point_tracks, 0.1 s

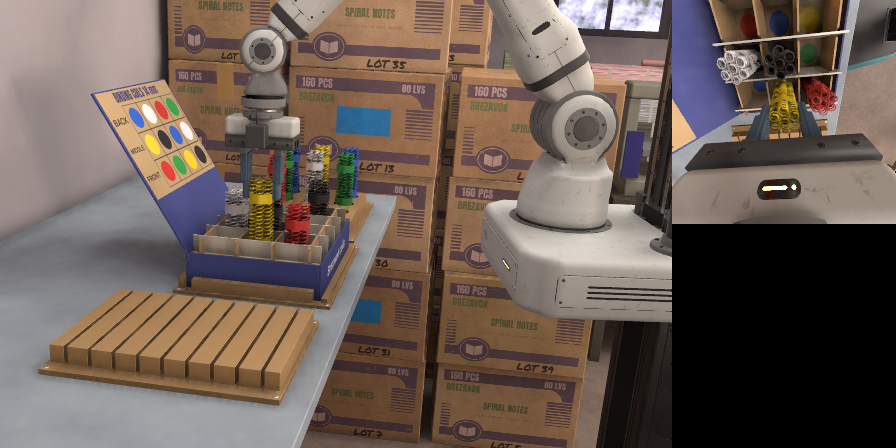R -120 -53 1192, -4 96 28, 98 9 -15, 38. Base. Camera 447, 4 -96 -28
0: (262.1, 116.1, 1.159)
1: (243.7, 188.7, 1.196)
2: (278.4, 191.5, 1.187)
base: (0.000, 0.000, 0.000)

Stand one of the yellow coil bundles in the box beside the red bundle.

0: (262.1, 134.0, 1.167)
1: (244.6, 205.6, 1.204)
2: (277.3, 208.5, 1.196)
